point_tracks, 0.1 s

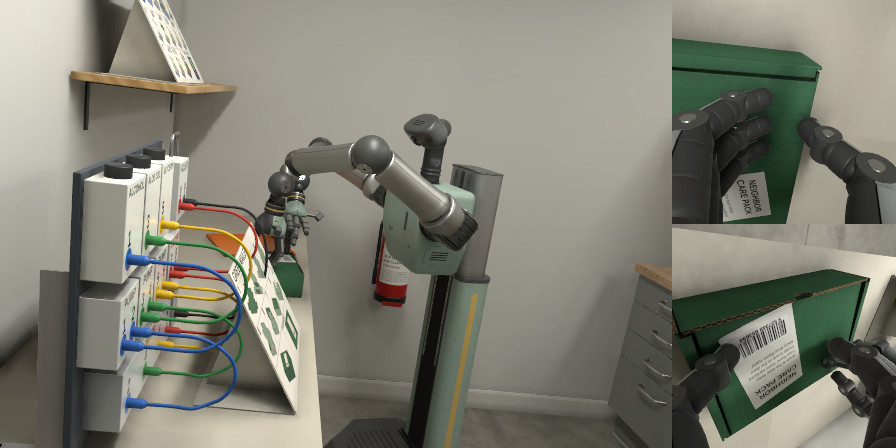R -144 68 1912, -8 91 -40, 32 -36 -88, 70, tips 0 -45 145, 23 102 129, 0 43 147, -23 101 130. L -220 108 1777, -27 95 17, -93 -21 -31, 20, tips 0 20 145, 23 -18 147, 0 -18 147, -23 -18 146. Base. Camera 1451, 13 -97 -21
0: (293.6, 210.3, 1.960)
1: (285.9, 249.2, 1.952)
2: (293.1, 239.9, 1.873)
3: (0.000, -0.045, 0.145)
4: (0.023, 0.102, 0.129)
5: (0.000, 0.043, 0.147)
6: (-0.023, 0.101, 0.130)
10: (270.4, 221.1, 1.757)
11: (253.6, 258.6, 1.771)
12: (266.7, 261.2, 1.783)
13: (0.000, 0.020, 0.145)
14: (0.023, -0.018, 0.147)
15: (0.000, -0.018, 0.147)
16: (-0.023, -0.018, 0.146)
base: (0.000, 0.000, 0.000)

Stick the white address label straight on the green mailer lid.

0: (292.8, 213.4, 1.957)
1: (286.1, 251.6, 1.938)
2: (292.3, 242.9, 1.872)
3: (0.000, -0.040, 0.147)
6: (-0.023, 0.103, 0.129)
10: (269.8, 225.0, 1.760)
11: (251.8, 262.3, 1.772)
12: (267.5, 265.3, 1.787)
13: (0.000, 0.020, 0.146)
14: (0.023, -0.024, 0.148)
15: (0.000, -0.026, 0.149)
16: (-0.023, -0.027, 0.149)
